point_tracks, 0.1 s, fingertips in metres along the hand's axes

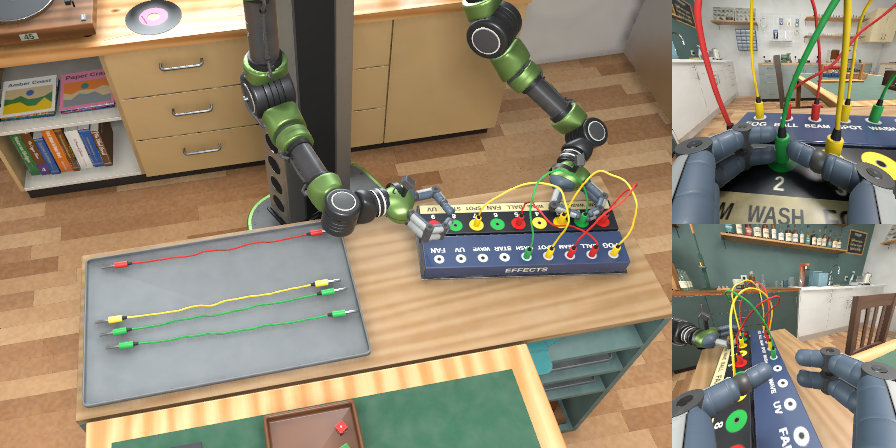R 240 -10 1371, 96 28 -3, -24 73 -64, 22, tips 0 -20 130, 12 19 131, -12 19 131. L 558 -9 1497, 11 87 -49, -99 14 2, 9, tips 0 11 125, 12 -16 131, -12 -15 131. Base. Camera 1269, 0 -59 -81
0: (395.6, 201.5, 1.375)
1: (452.9, 210.5, 1.384)
2: (450.2, 225.5, 1.358)
3 thumb: (0.000, -0.020, 0.130)
4 index: (0.012, 0.019, 0.131)
5 middle: (-0.012, 0.019, 0.131)
10: (567.9, 174.6, 1.556)
11: (576.4, 219.8, 1.498)
12: (589.2, 218.0, 1.497)
13 thumb: (0.000, 0.011, 0.125)
14 index: (0.012, -0.016, 0.131)
15 middle: (-0.012, -0.015, 0.131)
base: (0.000, 0.000, 0.000)

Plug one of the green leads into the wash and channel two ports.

0: (395.6, 201.5, 1.375)
1: (452.9, 210.6, 1.384)
2: (450.3, 225.5, 1.358)
5 middle: (-0.012, 0.019, 0.130)
10: (567.9, 173.9, 1.556)
11: (574.3, 219.3, 1.497)
12: (591.4, 216.9, 1.497)
13 thumb: (0.000, 0.018, 0.128)
14 index: (0.012, -0.020, 0.130)
15 middle: (-0.012, -0.020, 0.131)
